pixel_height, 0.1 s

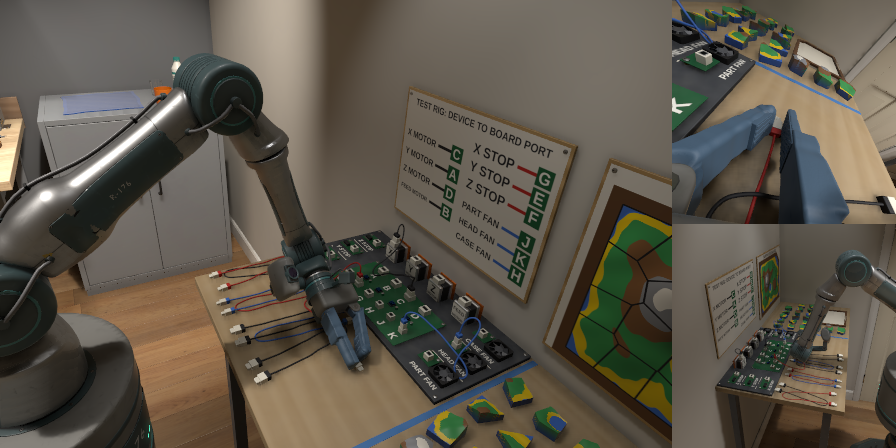R 60 608 585, 43 40 -81, -85 -13 -51, 12. Base. Camera 628, 2 49 87, 100 -5 0

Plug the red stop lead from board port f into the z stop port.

R353358020500500500488 B500500500
